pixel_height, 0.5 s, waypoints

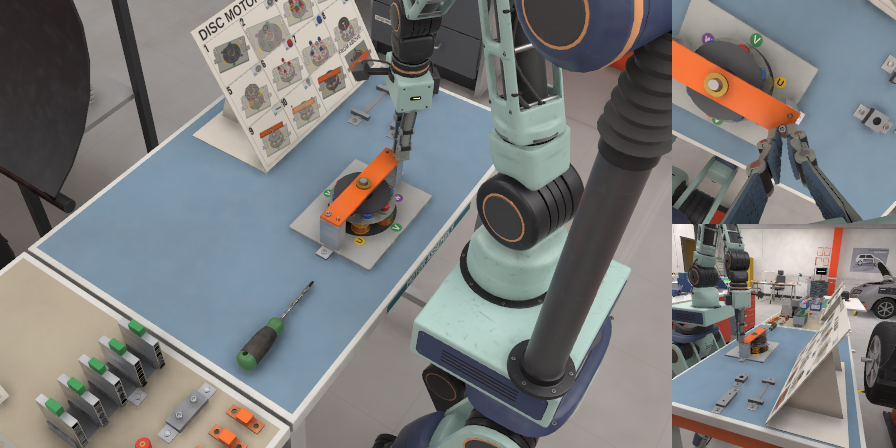R 129 942 1032, 0 100 0, -18 0 98, 9. Base. Camera 1039, 1 75 67, 100 -1 0

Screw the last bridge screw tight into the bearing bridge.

R399150096499632500491 B500500500
